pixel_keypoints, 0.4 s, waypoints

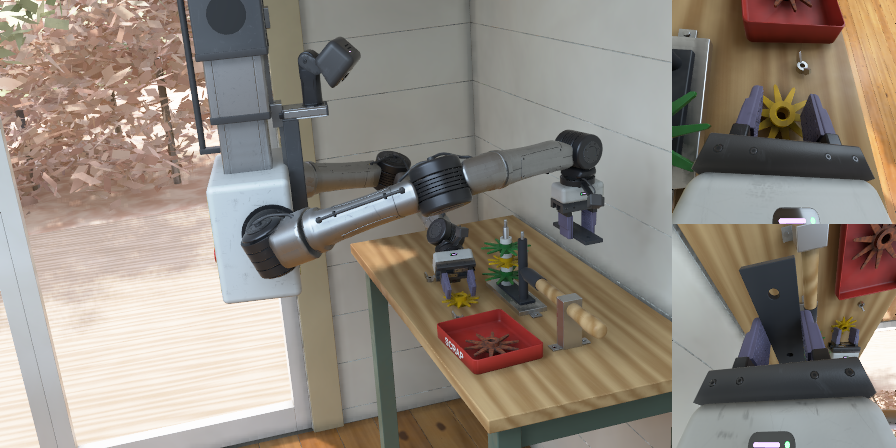R 506 11 1734, 9 94 34, -96 17 -20, 39. L 297 155 1969, 11 73 -67, -99 12 -4, 48. Base. Camera 868, -10 -94 -33

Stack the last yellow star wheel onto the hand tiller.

R739425500749503499728509501 L612540500618597501627595500 B500500500
